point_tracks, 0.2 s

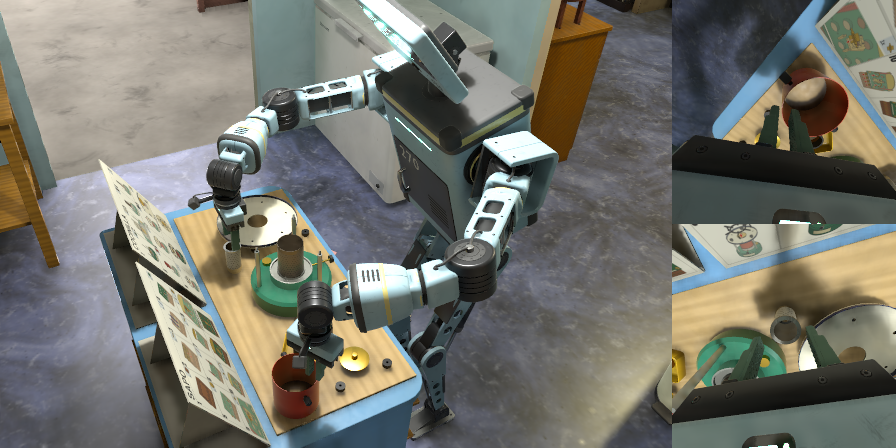R -282 38 1687, -3 77 64, -45 -58 68, 60. L -45 315 1340, -2 77 64, -85 -36 40, 15. Base. Camera 1247, 2 -77 -64
0: (226.6, 201.9, 1.611)
1: (235.4, 246.1, 1.660)
2: (225.6, 228.5, 1.714)
10: (314.0, 333.7, 1.263)
11: (307.1, 366.7, 1.347)
12: (320.8, 374.1, 1.333)
base: (0.000, 0.000, 0.000)

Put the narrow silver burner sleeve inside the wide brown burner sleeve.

0: (226.7, 201.8, 1.611)
1: (235.4, 246.1, 1.660)
2: (225.6, 228.4, 1.714)
10: (314.2, 336.8, 1.263)
11: (307.4, 369.5, 1.347)
12: (321.2, 376.8, 1.333)
